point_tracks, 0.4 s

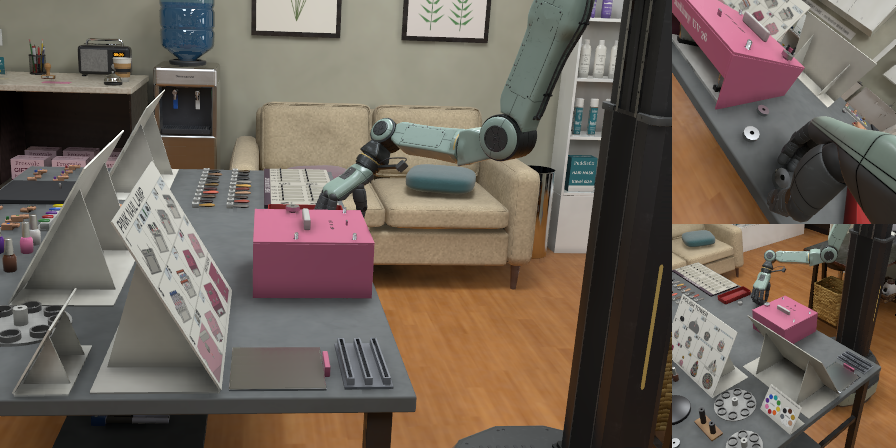R 18 17 1980, -3 96 27, -91 9 -41, 40, tips 19 26 148, 28 85 150, 5 85 150, -16 86 145. Base. Camera 577, 4 -96 -27
0: (344.1, 182.6, 1.948)
1: (353.1, 228.8, 1.993)
2: (331.2, 231.0, 1.968)
3: (0.019, 0.026, 0.148)
4: (0.028, 0.085, 0.150)
5: (0.005, 0.085, 0.150)
6: (-0.016, 0.086, 0.145)
base: (0.000, 0.000, 0.000)

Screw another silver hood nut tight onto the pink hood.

0: (344.1, 183.2, 1.949)
1: (351.8, 229.5, 1.992)
2: (332.4, 231.4, 1.970)
3: (0.019, 0.031, 0.148)
4: (0.028, 0.081, 0.150)
5: (0.005, 0.080, 0.150)
6: (-0.016, 0.081, 0.145)
